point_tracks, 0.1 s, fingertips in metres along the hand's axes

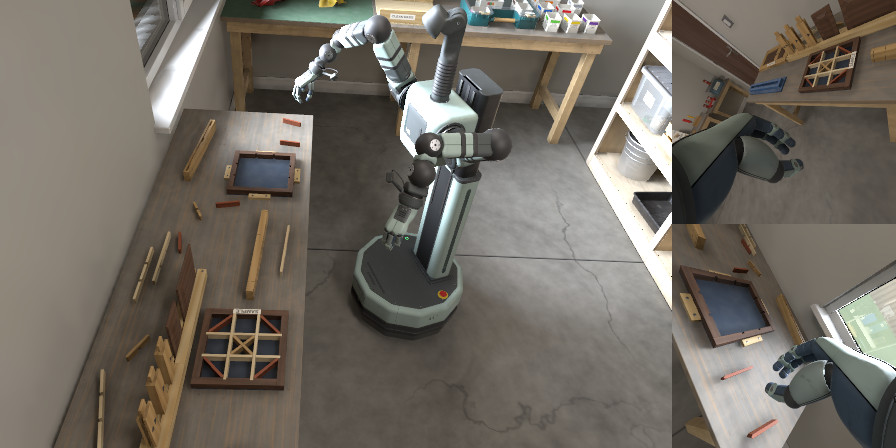R -126 -492 2042, -6 72 69, -93 20 -29, 16, tips 13 25 104, 20 53 105, 5 54 105, -8 34 56. L 148 45 1384, -4 66 75, 52 -63 58, 16, tips 13 -24 105, 20 -53 106, 5 -53 105, -9 -34 56. Base. Camera 1277, 7 -72 -69
0: (303.6, 70.4, 1.959)
1: (307.3, 97.9, 2.047)
2: (298.6, 99.1, 2.037)
3 thumb: (0.013, 0.025, 0.104)
4 index: (0.020, 0.053, 0.105)
5 middle: (0.005, 0.054, 0.105)
6 ring: (-0.008, 0.034, 0.056)
10: (396.1, 209.3, 1.294)
11: (393.5, 235.4, 1.394)
12: (387.4, 244.2, 1.373)
13 thumb: (0.013, -0.024, 0.105)
14 index: (0.020, -0.053, 0.106)
15 middle: (0.005, -0.053, 0.105)
16 ring: (-0.009, -0.034, 0.056)
base: (0.000, 0.000, 0.000)

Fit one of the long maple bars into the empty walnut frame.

0: (303.7, 70.3, 1.958)
1: (307.4, 97.8, 2.047)
2: (298.6, 99.0, 2.036)
5 middle: (0.005, 0.053, 0.105)
6 ring: (-0.009, 0.033, 0.055)
10: (408.4, 220.0, 1.269)
11: (404.7, 245.3, 1.370)
12: (399.4, 254.8, 1.349)
13 thumb: (0.013, -0.025, 0.104)
